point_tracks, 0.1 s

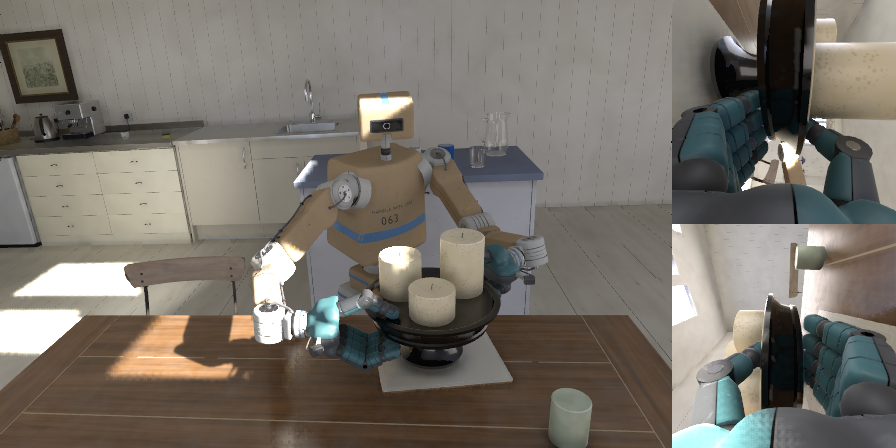R 115 223 1100, 99 1 -11, 3 94 34, 45, tips 0 -34 180, 43 37 184, 14 38 184, -14 37 184, -43 37 184. L 296 149 1259, -88 28 -39, -12 -91 -39, 46, tips 0 33 178, 43 -38 184, 14 -39 184, -14 -39 184, -43 -38 184. Camera 736, -7 -94 -34
0: (333.0, 323.8, 1.114)
1: (387.7, 312.1, 1.089)
2: (387.6, 338.3, 1.111)
3: (0.000, -0.034, 0.180)
4: (0.043, 0.037, 0.184)
5: (0.014, 0.038, 0.184)
6: (-0.014, 0.037, 0.184)
7: (-0.043, 0.037, 0.184)
10: (490.3, 267.3, 1.305)
11: (453.4, 271.1, 1.246)
12: (454.2, 293.9, 1.271)
13: (0.000, 0.033, 0.178)
14: (0.043, -0.038, 0.184)
15: (0.014, -0.039, 0.184)
16: (-0.014, -0.039, 0.184)
17: (-0.043, -0.038, 0.184)

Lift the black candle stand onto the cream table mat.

0: (332.1, 326.0, 1.116)
1: (386.4, 316.8, 1.093)
2: (386.7, 337.0, 1.110)
3: (0.000, -0.010, 0.172)
4: (0.043, 0.024, 0.181)
5: (0.014, 0.023, 0.181)
6: (-0.014, 0.022, 0.181)
7: (-0.043, 0.022, 0.181)
10: (489.8, 269.5, 1.308)
11: (452.9, 275.1, 1.252)
12: (453.4, 292.8, 1.271)
13: (0.000, 0.014, 0.172)
14: (0.043, -0.024, 0.181)
15: (0.014, -0.024, 0.181)
16: (-0.014, -0.024, 0.181)
17: (-0.043, -0.023, 0.181)
